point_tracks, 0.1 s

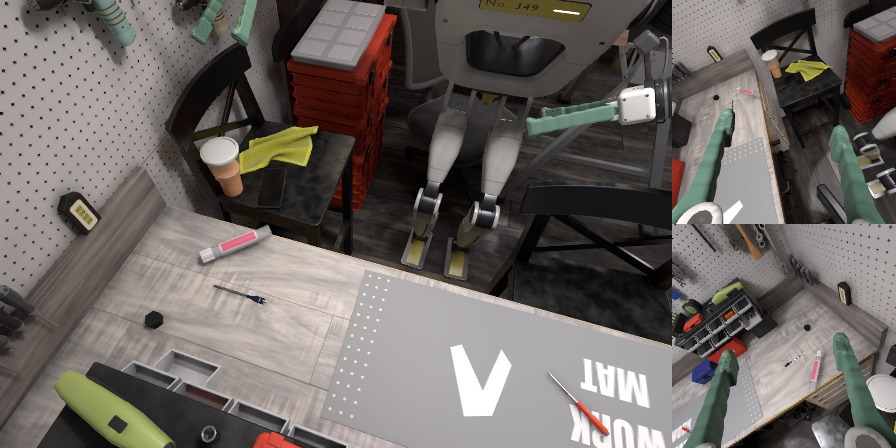R -218 -350 736, -38 93 -2, -74 -29 61, 124. L 373 -187 721, -78 4 63, 58 -34 74, 124. Camera 896, -2 -58 -82
0: (242.5, -24.3, 0.738)
1: (240.6, 34.9, 0.692)
2: (197.5, 34.8, 0.780)
10: (620.7, 105.8, 0.646)
11: (547.0, 115.0, 0.774)
12: (531.2, 127.0, 0.668)

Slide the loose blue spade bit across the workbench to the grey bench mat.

0: (241.7, -17.9, 0.743)
1: (232.6, 41.1, 0.709)
2: (202.2, 40.3, 0.773)
10: (619.1, 105.8, 0.648)
11: (543.3, 117.1, 0.761)
12: (532.9, 126.8, 0.684)
